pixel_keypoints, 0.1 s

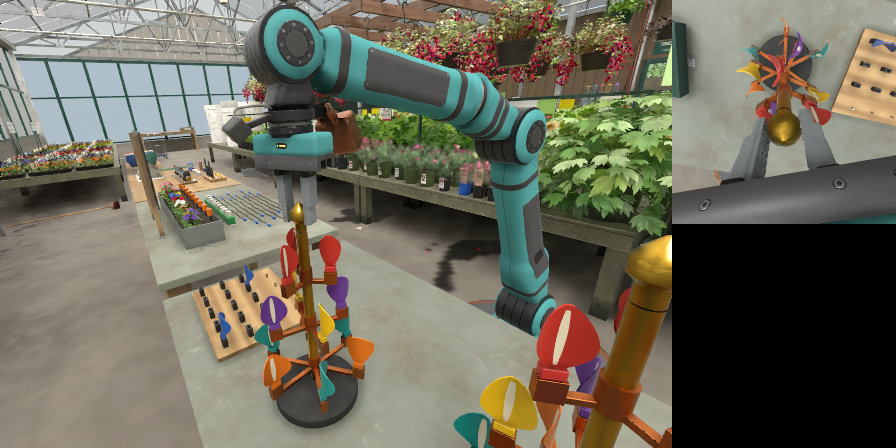R -57 -14 471, 5 94 35, -87 -13 48, 30. Base. Camera 509, -5 -94 -35

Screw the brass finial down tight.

R455364501477490485449479516 B500500500
